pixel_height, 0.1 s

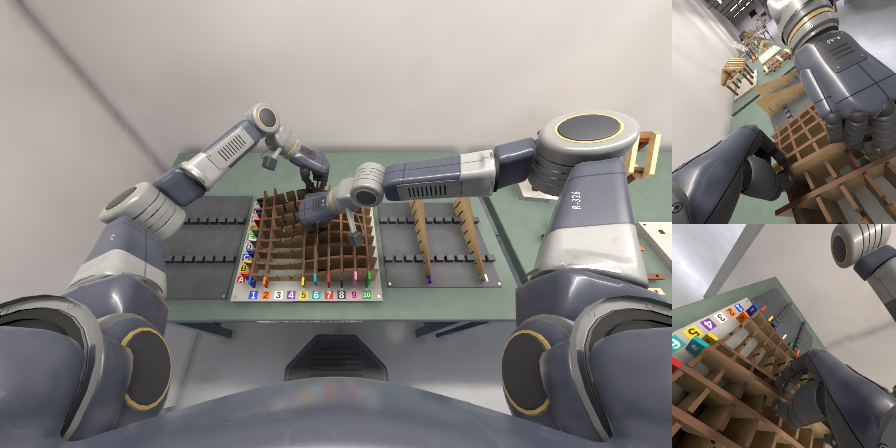R -56 533 335, -5 97 25, -100 -4 -5, 13, tips 15 32 124, 24 61 126, 6 61 125, -10 41 64, -22 39 58. L -56 514 454, 2 100 -5, -100 2 0, 0, tips 16 -38 124, 17 -54 126, 7 -45 63, -10 -43 56, -22 -42 51. Base. Head 0 57. Camera 665, 0 84 54, 100 0 0

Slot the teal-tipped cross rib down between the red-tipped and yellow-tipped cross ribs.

R314223147500501499494t500503500i500497500m500497500r500500502l501500500 L316188151t502482493i503520491m500501500r500500500l501501501 B500500500
